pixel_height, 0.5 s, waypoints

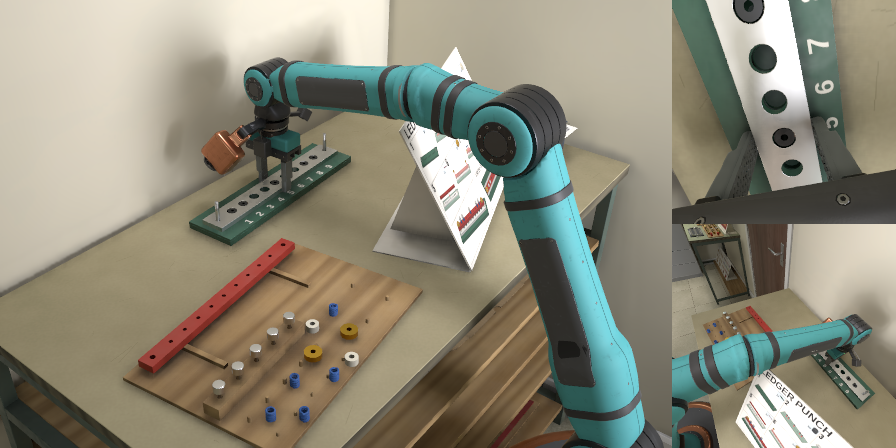R -130 847 1445, 0 100 -1, 82 0 -58, 52. Base. Camera 878, 0 55 83, 100 0 0

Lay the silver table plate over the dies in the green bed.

R274180031501500500516 B500500500
